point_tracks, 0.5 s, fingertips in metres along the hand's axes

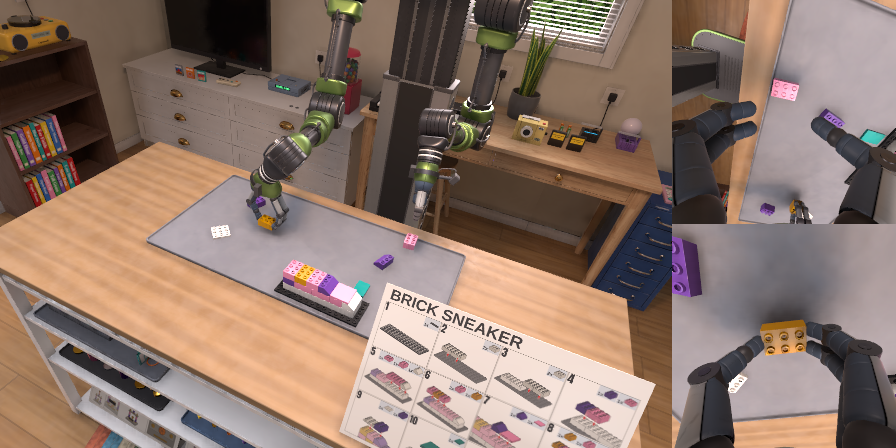R -195 -15 1226, -6 79 61, 88 32 -34, 42, tips 0 -29 145, 12 30 147, -12 30 146. L 223 -38 1172, -6 77 64, -26 60 -75, 56, tips 0 37 135, 12 -36 136, -12 -36 135. Base. Camera 1662, 8 -79 -61
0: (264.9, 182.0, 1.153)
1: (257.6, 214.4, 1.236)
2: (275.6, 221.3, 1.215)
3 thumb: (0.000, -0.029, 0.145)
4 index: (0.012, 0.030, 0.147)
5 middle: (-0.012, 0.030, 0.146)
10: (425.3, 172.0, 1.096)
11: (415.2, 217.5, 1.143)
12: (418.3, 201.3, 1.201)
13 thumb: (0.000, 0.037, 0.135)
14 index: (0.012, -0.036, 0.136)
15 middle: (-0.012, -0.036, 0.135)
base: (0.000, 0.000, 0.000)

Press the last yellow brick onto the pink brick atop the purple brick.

0: (275.8, 183.5, 1.041)
1: (268.1, 223.4, 1.110)
2: (286.2, 221.6, 1.120)
3 thumb: (0.000, -0.005, 0.136)
4 index: (0.012, 0.008, 0.141)
5 middle: (-0.012, 0.010, 0.141)
10: (421.6, 189.4, 1.130)
11: (409.9, 232.5, 1.177)
12: (416.3, 217.1, 1.233)
13 thumb: (0.000, 0.036, 0.134)
